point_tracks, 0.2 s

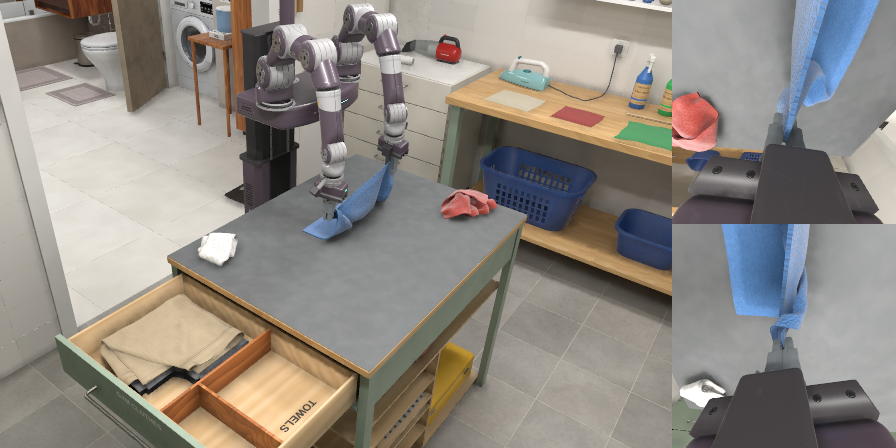R -24 -27 1870, -8 81 58, 92 29 -27, 3. L 192 -190 2083, 0 75 66, -79 -41 46, 7. Base. Camera 1911, 4 -85 -52
0: (330.3, 181.6, 1.800)
1: (323.9, 213.2, 1.873)
2: (330.8, 215.3, 1.867)
10: (392.6, 139.1, 2.003)
11: (387.2, 166.8, 2.089)
12: (393.6, 169.6, 2.076)
base: (0.000, 0.000, 0.000)

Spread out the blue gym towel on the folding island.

0: (333.4, 186.4, 1.800)
1: (327.3, 218.2, 1.872)
2: (333.1, 220.1, 1.866)
10: (395.5, 144.0, 2.004)
11: (391.1, 172.0, 2.087)
12: (395.9, 174.1, 2.078)
